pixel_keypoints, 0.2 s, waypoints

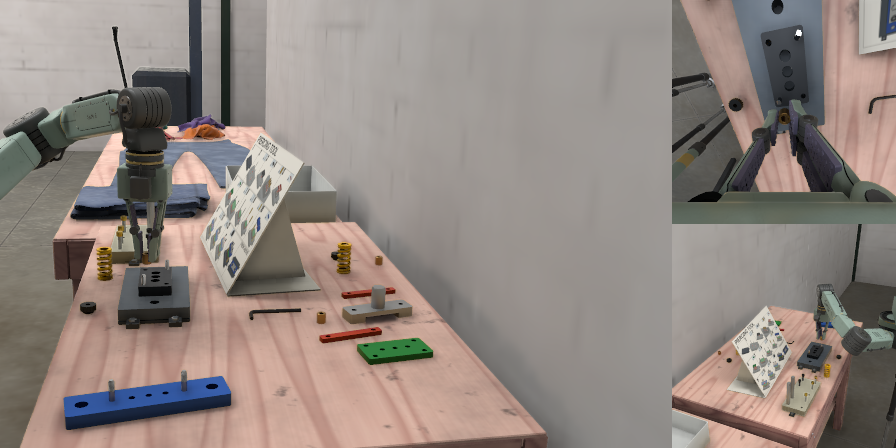R -332 44 1311, -5 97 24, 100 4 4, 13. Base. Camera 497, 4 -97 -25

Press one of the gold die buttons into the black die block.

R318452526312549526326550526 B500500500
